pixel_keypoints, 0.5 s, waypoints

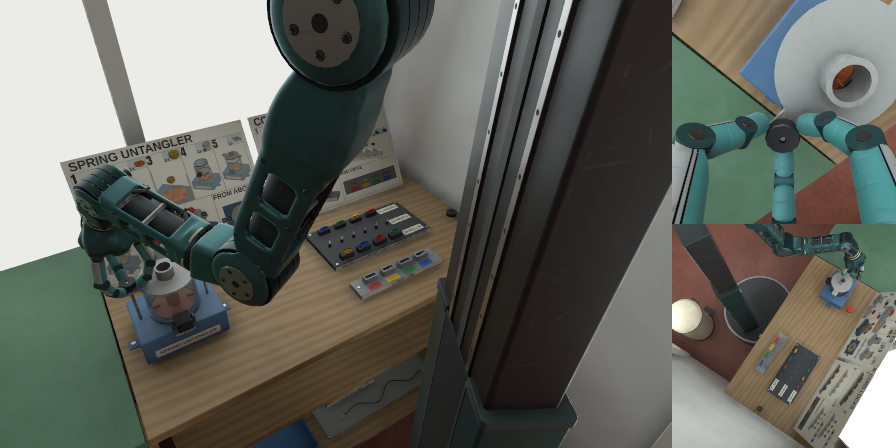R -386 107 850, 0 80 60, 70 43 -57, 28, tips 0 -24 153, 18 11 153, -19 11 153. Base. Camera 759, 0 -80 -60

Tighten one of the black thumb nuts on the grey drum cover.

R273509501296578498287593503t500519492i482489489m518489489 B500500500
